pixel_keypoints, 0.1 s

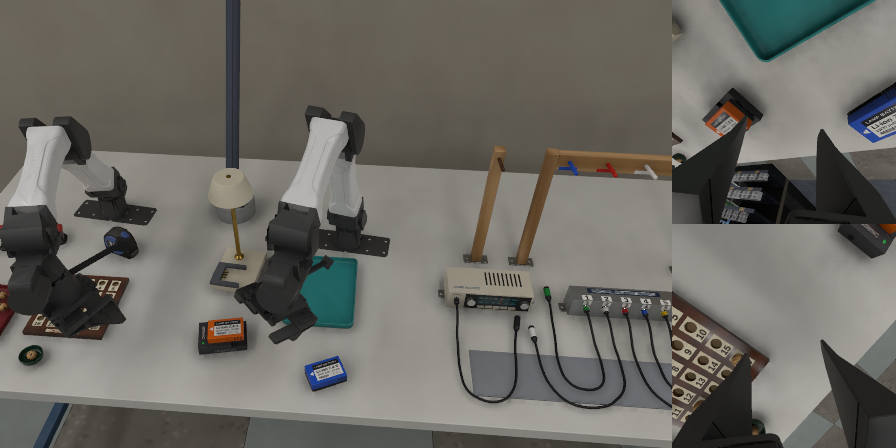R -442 170 1173, 27 73 63, 72 28 -63, 75. L -102 190 1156, -34 74 58, 66 63 -42, 75. Camera 975, 1 -76 -65

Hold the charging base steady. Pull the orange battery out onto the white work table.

R259575500284618503304651498 L463583508452673502428619507
